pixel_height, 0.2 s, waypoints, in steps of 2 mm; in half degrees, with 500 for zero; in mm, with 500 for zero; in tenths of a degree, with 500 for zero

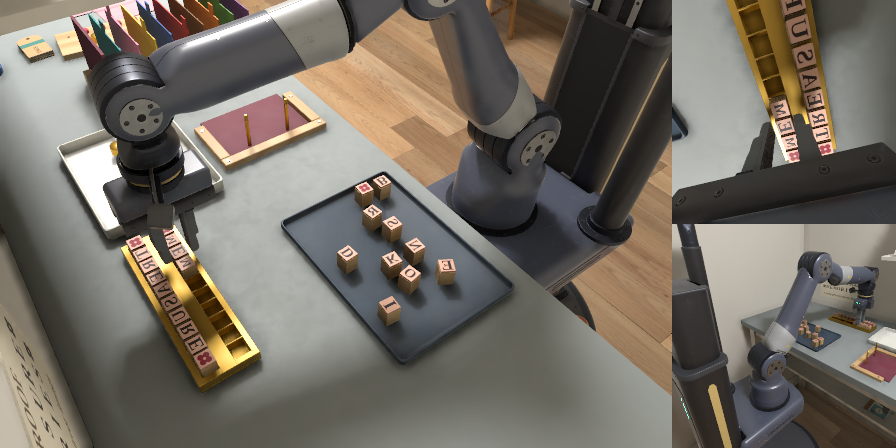R -199 547 464, 0 100 -1, -82 0 -58, 26. Base. Camera 1390, 0 74 68, 100 0 0

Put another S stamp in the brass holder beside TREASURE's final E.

R181239426500500500500 B500500500
